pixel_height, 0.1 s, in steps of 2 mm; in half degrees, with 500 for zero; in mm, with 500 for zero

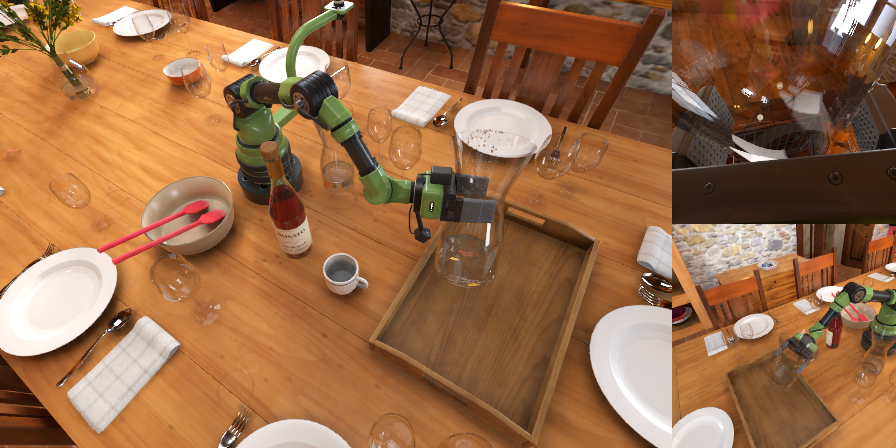R 217 495 420, 98 -2 -21, 20 37 91, 84. Camera 1519, -6 79 61, 100 8 0

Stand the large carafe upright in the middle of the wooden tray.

R496212508515517495490
